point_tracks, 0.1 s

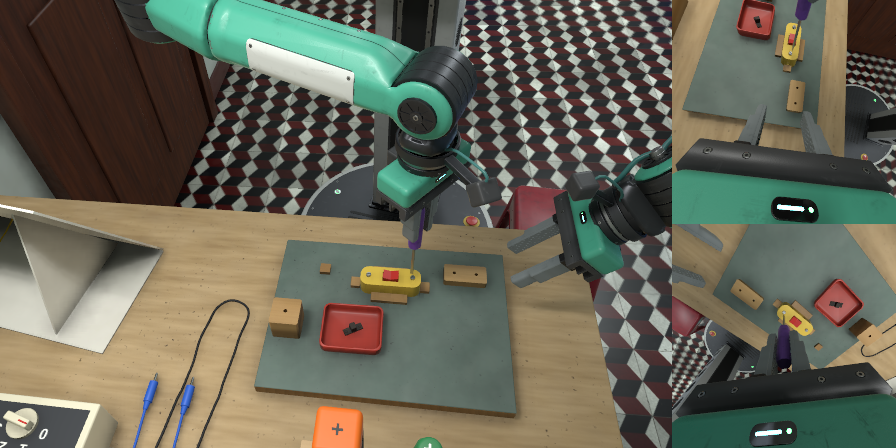R 105 2 696, 4 64 77, -73 54 -41, 16. L 248 51 726, -63 44 64, 12 -76 64, 46. Camera 700, -4 -64 -77
0: (424.5, 156.9, 0.604)
1: (425.9, 217.3, 0.703)
2: (407.2, 232.5, 0.689)
10: (604.1, 221.2, 0.648)
11: (517.3, 241.3, 0.747)
12: (522.2, 281.2, 0.705)

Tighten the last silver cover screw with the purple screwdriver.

0: (425.3, 157.2, 0.605)
1: (418.6, 219.2, 0.703)
2: (415.3, 230.9, 0.691)
10: (604.0, 221.2, 0.648)
11: (517.1, 241.3, 0.747)
12: (522.1, 281.2, 0.705)
